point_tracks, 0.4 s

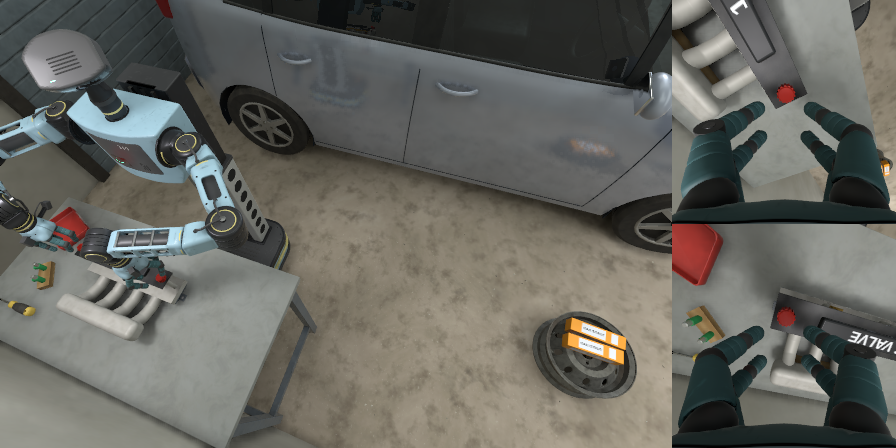R -884 64 1072, 6 47 88, 100 3 -9, 40, tips 19 -28 131, 19 28 131, -19 28 131, -19 -28 131. L -563 154 1001, 7 47 88, 75 -61 26, 40, tips 19 28 131, 19 -28 131, -19 -28 131, -19 28 131. Base. Camera 1950, -6 -47 -88
0: (30.4, 225.7, 0.967)
1: (54.2, 242.5, 1.075)
2: (71.3, 243.1, 1.070)
3: (0.019, -0.028, 0.131)
4: (0.019, 0.028, 0.131)
5: (-0.019, 0.028, 0.131)
6: (-0.019, -0.028, 0.131)
10: (124.4, 259.3, 0.895)
11: (158.1, 267.6, 1.009)
12: (140.4, 280.4, 0.993)
13: (0.019, 0.028, 0.131)
14: (0.019, -0.028, 0.131)
15: (-0.019, -0.028, 0.131)
16: (-0.019, 0.028, 0.131)
base: (0.000, 0.000, 0.000)

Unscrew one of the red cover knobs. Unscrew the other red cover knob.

0: (32.9, 226.9, 0.975)
1: (56.3, 243.4, 1.083)
2: (73.3, 244.2, 1.077)
4: (0.019, 0.028, 0.132)
5: (-0.019, 0.028, 0.132)
6: (-0.019, -0.028, 0.132)
10: (126.6, 260.5, 0.903)
11: (159.8, 268.6, 1.017)
12: (142.1, 281.3, 1.001)
